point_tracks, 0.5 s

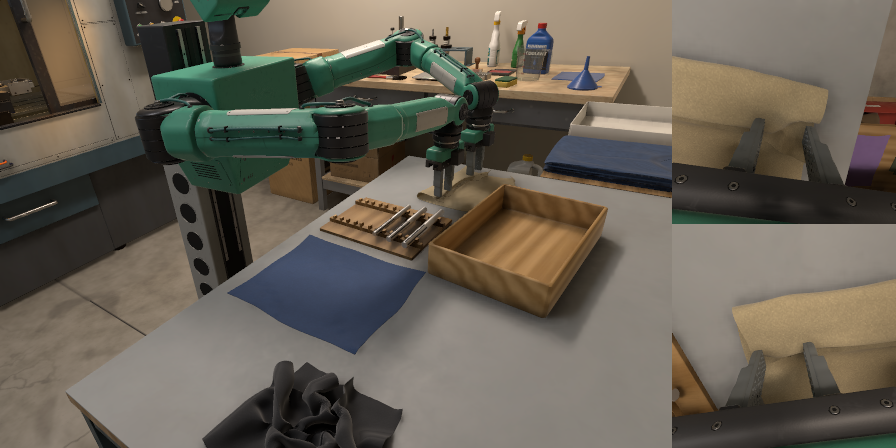R 284 -93 1156, 5 88 47, 68 -37 63, 39. L 402 -161 1265, 7 88 47, 68 -39 62, 40. Base. Camera 514, -6 -88 -48
0: (445.0, 144.0, 1.100)
1: (436.1, 191.5, 1.137)
2: (447.9, 184.2, 1.174)
10: (476.8, 126.8, 1.208)
11: (478.3, 164.2, 1.283)
12: (468.4, 170.6, 1.246)
base: (0.000, 0.000, 0.000)

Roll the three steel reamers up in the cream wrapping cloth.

0: (440.9, 139.3, 1.105)
1: (432.6, 186.8, 1.142)
2: (444.4, 179.6, 1.179)
10: (472.6, 122.6, 1.211)
11: (474.3, 160.2, 1.286)
12: (464.4, 166.5, 1.249)
